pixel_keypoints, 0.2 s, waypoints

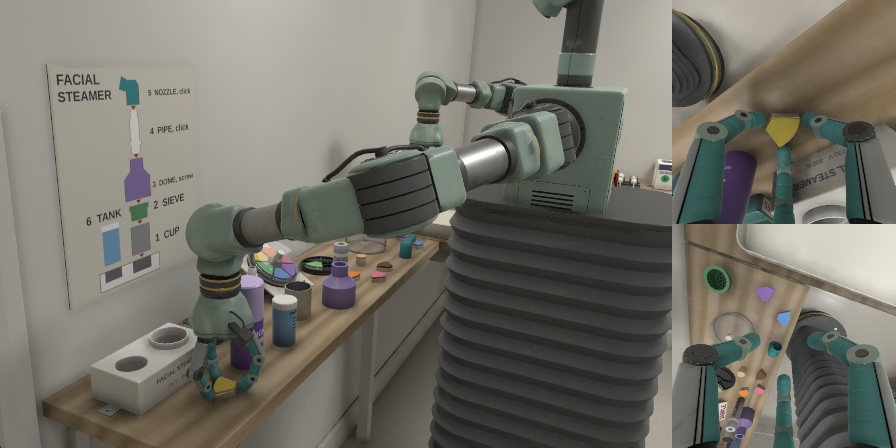R 239 -128 1575, -4 96 28, 78 20 -59, 62, tips 0 -39 146, 34 19 146, -34 19 146. L -175 242 881, -4 96 28, -48 22 -85, 47, tips 0 31 146, 28 -16 146, -27 -15 147. Base. Camera 502, 4 -96 -28

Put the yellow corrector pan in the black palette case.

R589364500574426498597433501t500500500i500500500m500500500 L385628501374748505398723497t500496500i496503500m504503500 B500500500
